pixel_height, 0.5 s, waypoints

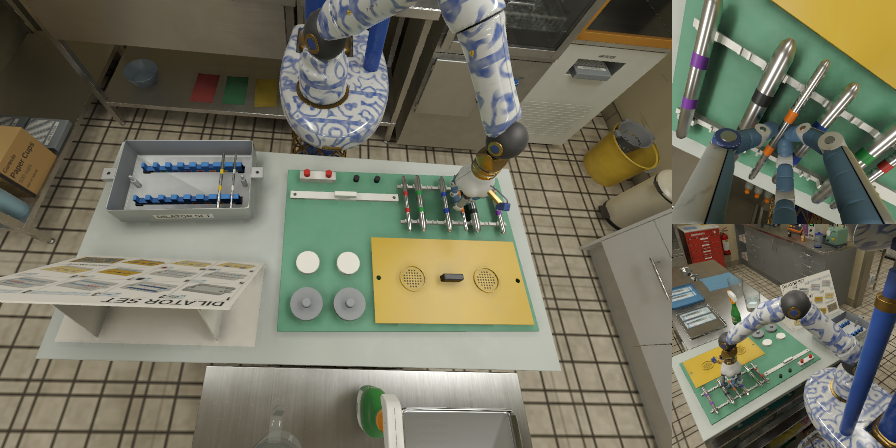R 396 691 399, 8 100 0, -100 8 -1, 5, tips 0 -16 146, 7 5 145, -5 5 145. Base. Camera 732, 7 91 42, 100 -8 0

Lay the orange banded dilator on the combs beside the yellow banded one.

R439185105500499501495t500512495i489492493m512491491 B500500500
